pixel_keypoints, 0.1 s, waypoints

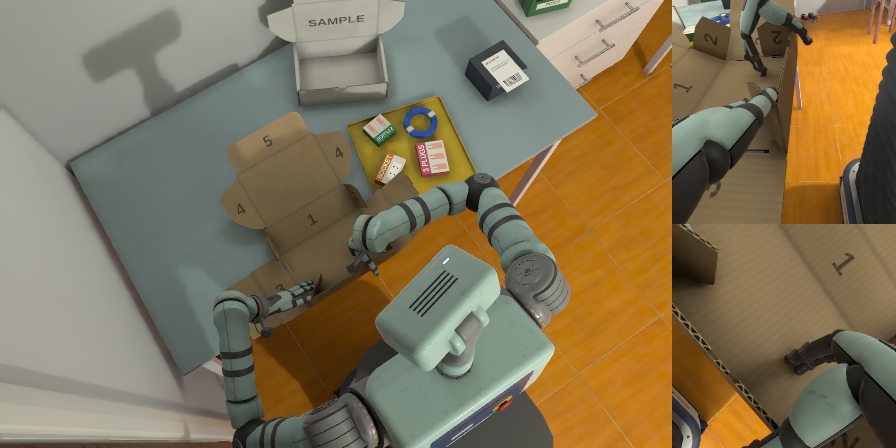R 73 95 1494, 32 65 69, -52 -49 70, 81, tips 13 -6 103, 17 89 104, 1 90 105. L -93 227 1447, 44 62 65, -50 77 -39, 26, tips 47 -87 63, 21 -120 82, 3 -130 85. Base. Camera 2256, -2 -34 -94

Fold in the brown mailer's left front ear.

R514510504539573503517542503t499501500i500501499m503513498 L442599500463650499471630497t500500500i501499499m500500501 B500500500
